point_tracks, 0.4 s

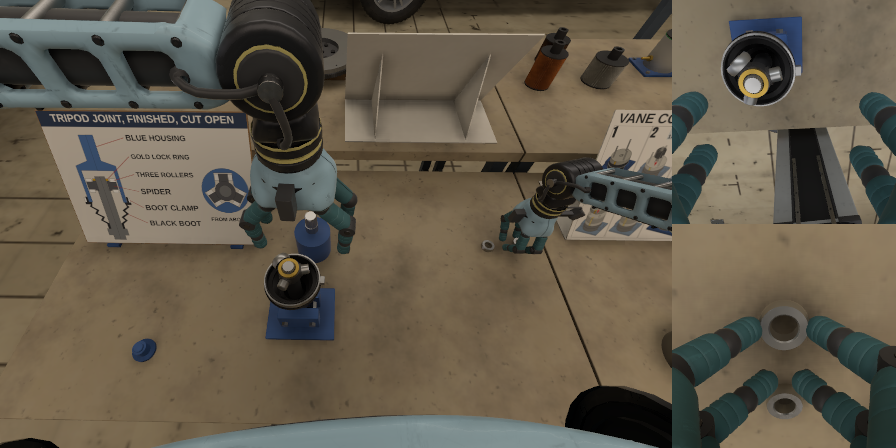R 419 41 737, -1 55 83, 3 83 -55, 24, tips 19 -20 131, 19 21 132, -19 13 129, -19 -12 129. L -41 8 392, 0 55 83, 100 6 -5, 88, tips 19 52 131, 19 -52 131, -19 -52 131, -19 52 131. Base. Head -4 56. Camera 662, 0 -56 -83
0: (539.6, 210.8, 0.637)
1: (508.5, 232.6, 0.749)
2: (514.9, 248.7, 0.724)
3: (0.019, -0.020, 0.131)
4: (0.019, 0.021, 0.132)
5: (-0.019, 0.013, 0.129)
6: (-0.019, -0.012, 0.129)
10: (291.0, 160.5, 0.292)
11: (345.2, 231.9, 0.389)
12: (260.5, 226.3, 0.394)
13: (0.019, 0.052, 0.131)
14: (0.019, -0.052, 0.131)
15: (-0.019, -0.052, 0.131)
16: (-0.019, 0.052, 0.131)
base: (0.000, 0.000, 0.000)
head: (-0.078, 0.979)

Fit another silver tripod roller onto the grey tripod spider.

0: (532.9, 208.6, 0.583)
1: (487.7, 234.8, 0.686)
2: (492.1, 246.4, 0.670)
3: (0.019, -0.014, 0.130)
4: (0.019, 0.011, 0.129)
10: (290.3, 161.0, 0.291)
11: (344.7, 232.4, 0.389)
12: (260.0, 226.8, 0.394)
